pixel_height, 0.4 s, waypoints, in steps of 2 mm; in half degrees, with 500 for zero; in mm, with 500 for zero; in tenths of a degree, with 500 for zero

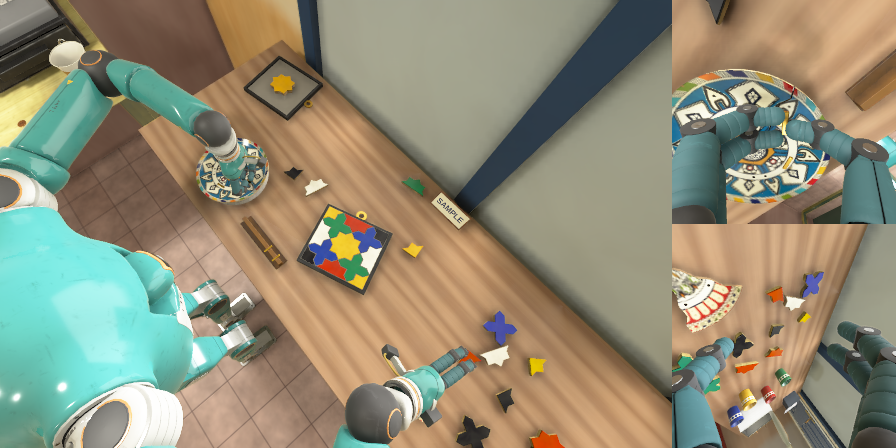R 187 640 -84, 65 76 8, 57 -55 61, 96, tips 0 -59 145, 12 58 146, -12 51 146. L -265 757 389, 0 100 0, -16 0 -99, 0, tips 0 10 129, 12 -8 130, -12 -8 130. Base. Camera 1636, -2 94 33, 100 3 0

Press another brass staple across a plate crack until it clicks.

R444377498501500500501t500500499i500500500m500500500 L245166439500535500499t500498499i500502499m500501499 B500500500
